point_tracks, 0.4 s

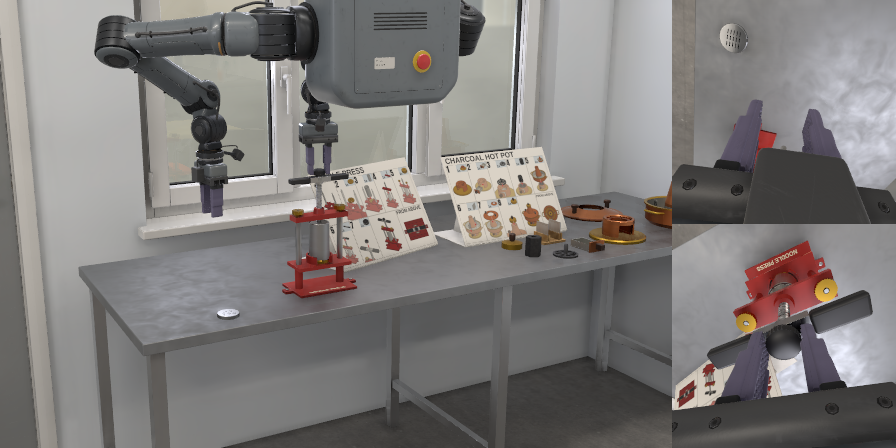R -46 -144 2306, 1 97 26, -96 7 -26, 33. L -313 -35 2212, 0 97 25, -56 -21 80, 42. Base. Camera 1529, 0 -97 -25
0: (317.2, 123.0, 2.275)
1: (327.4, 167.8, 2.313)
2: (307.9, 169.0, 2.299)
10: (209.4, 162.4, 2.181)
11: (205.9, 206.8, 2.236)
12: (216.8, 211.6, 2.187)
base: (0.000, 0.000, 0.000)

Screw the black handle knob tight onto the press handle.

0: (317.2, 123.1, 2.274)
1: (325.3, 168.1, 2.308)
2: (310.1, 168.7, 2.302)
10: (209.3, 162.4, 2.181)
11: (205.8, 206.8, 2.236)
12: (216.7, 211.6, 2.187)
